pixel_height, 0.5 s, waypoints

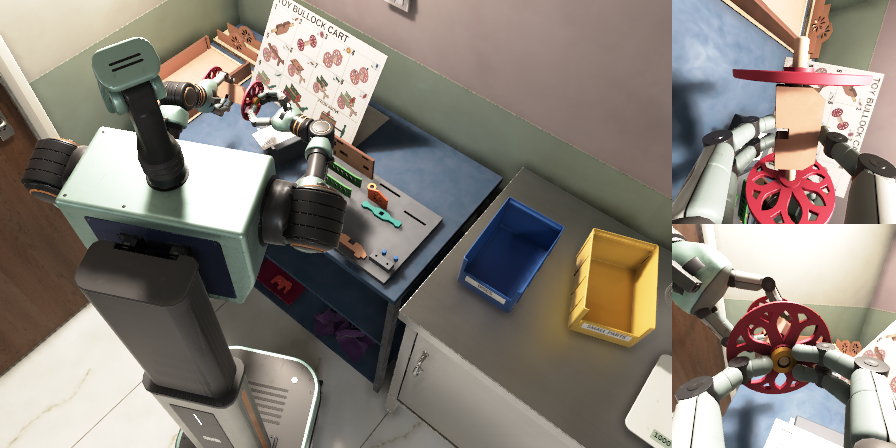R -221 1144 1179, -80 4 60, 59 -11 80, 18, tips 0 -20 129, 12 16 131, -12 16 131. L -304 1146 1203, 35 65 68, 30 -76 58, 42, tips 0 44 146, 12 -15 146, -12 -15 146. Base. Camera 1367, 0 83 56, 100 0 0

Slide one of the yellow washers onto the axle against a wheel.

R253098214500500500486t500503498i500497499m500496498 L229094212500500500485t500477496i500517493m500517493 B500500500
